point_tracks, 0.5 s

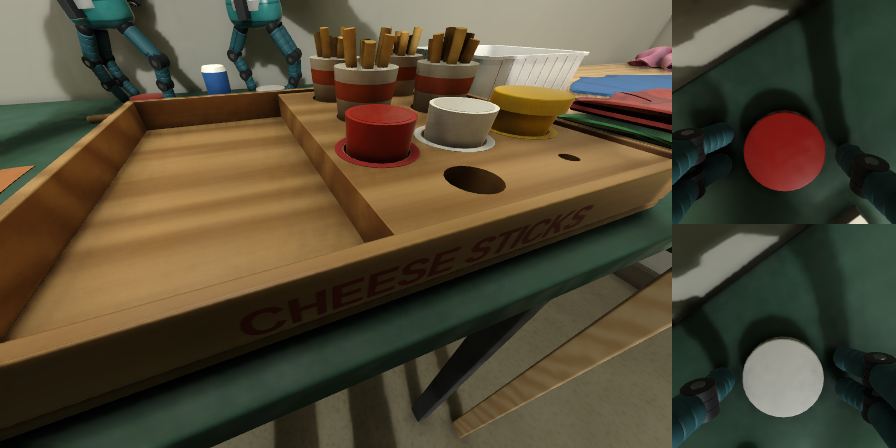R -129 -277 464, 4 65 76, 98 13 -16, 67, tips 0 -42 145, 12 41 146, -12 43 146. L -328 -229 408, 2 66 75, 97 15 -17, 69, tips 0 44 145, 12 -42 146, -12 -44 146. Base. Head -20 40. Camera 106, 0 -76 -64
0: (250.8, -1.6, 0.374)
1: (249.0, 81.4, 0.471)
2: (290.5, 83.0, 0.457)
3: (0.000, -0.042, 0.145)
4: (0.012, 0.041, 0.146)
5: (-0.012, 0.043, 0.146)
10: (89.2, -5.6, 0.318)
11: (167.4, 92.3, 0.400)
12: (123.9, 89.2, 0.415)
13: (0.000, 0.044, 0.145)
14: (0.012, -0.042, 0.146)
15: (-0.012, -0.044, 0.146)
base: (0.000, 0.000, 0.000)
head: (-0.350, 0.700)

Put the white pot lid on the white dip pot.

0: (250.8, -1.0, 0.374)
1: (252.4, 81.8, 0.471)
2: (286.5, 83.3, 0.459)
3: (0.000, -0.033, 0.145)
4: (0.012, 0.033, 0.146)
5: (-0.012, 0.037, 0.146)
10: (89.7, -5.0, 0.318)
11: (163.9, 92.3, 0.402)
12: (128.1, 89.9, 0.415)
13: (0.000, 0.035, 0.145)
14: (0.012, -0.033, 0.146)
15: (-0.012, -0.037, 0.146)
